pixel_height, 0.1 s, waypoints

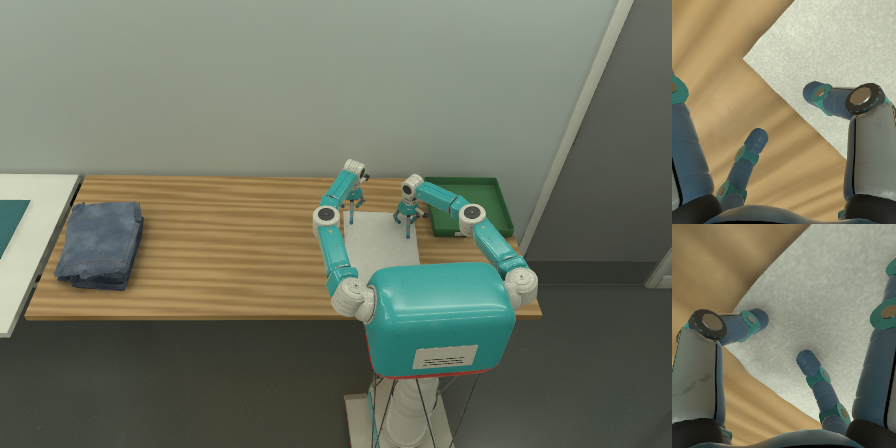R 357 1620 1630, 0 100 7, -100 0 -4, 35, tips 0 -24 123, 90 0 114, 0 24 123, -95 0 109. L 123 1552 1644, -1 99 13, 100 0 3, 42, tips 0 28 123, 95 0 110, 0 -28 123, -96 0 108. Base. Camera 1643, 3 71 70, 100 -4 0

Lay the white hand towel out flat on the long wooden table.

R404221021500500500499t500500500i504500496m500500500r498500499 L349205091500500500499t500500500i501500499m500500500r500500501
